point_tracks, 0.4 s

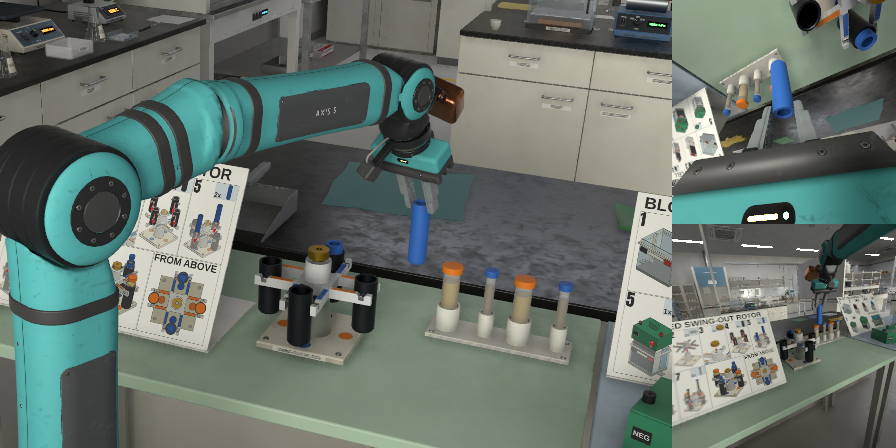R 132 -35 1467, 21 69 69, -83 -25 50, 28. Camera 1570, 6 -92 -38
0: (408.3, 142.4, 1.384)
1: (434.0, 204.2, 1.455)
2: (407.0, 196.9, 1.479)

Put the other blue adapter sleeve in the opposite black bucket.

0: (335.0, 142.9, 1.341)
1: (362.4, 205.9, 1.415)
2: (338.8, 199.3, 1.435)
